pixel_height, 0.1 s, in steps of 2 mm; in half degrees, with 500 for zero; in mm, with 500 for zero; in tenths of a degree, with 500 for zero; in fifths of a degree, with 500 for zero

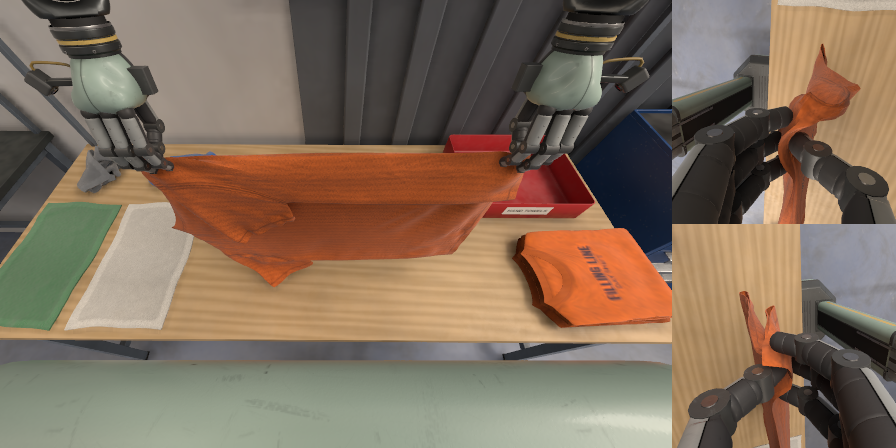R 291 306 318, 0 97 -25, 0 -25 -97, 1, tips 0 -7 145, 23 -1 144, 0 12 148, -23 -1 144. L -289 308 314, 0 97 -25, 1 25 97, 2, tips 0 13 145, 23 -2 146, 0 -7 148, -23 0 147. Base. Head 0 57. Camera 1581, 0 84 54, 100 0 0

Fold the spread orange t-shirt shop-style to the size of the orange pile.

R535158648498500500499t500514493i500499500m500488496r500498499 L136161647497500500498t500484492i500505498m500510495r500507497 B500500500
